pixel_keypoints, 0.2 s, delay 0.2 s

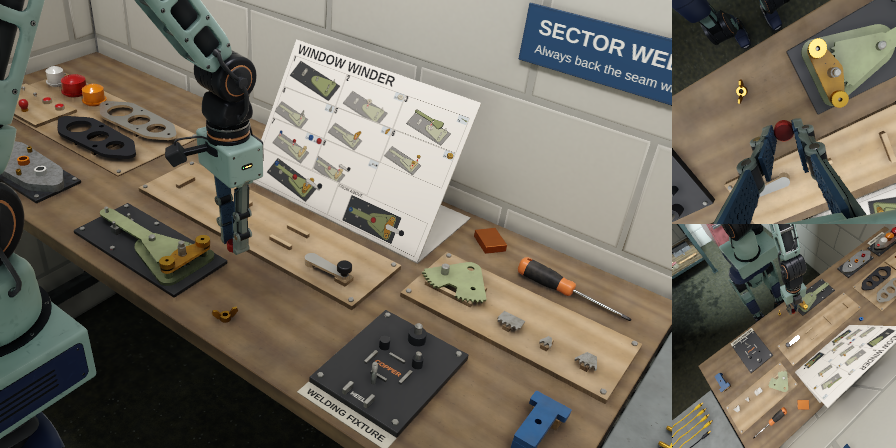R -164 19 1166, -3 82 58, -62 -47 63, 25. Base. Camera 798, 4 -82 -58

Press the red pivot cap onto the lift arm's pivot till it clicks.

R333393539347492541333479533
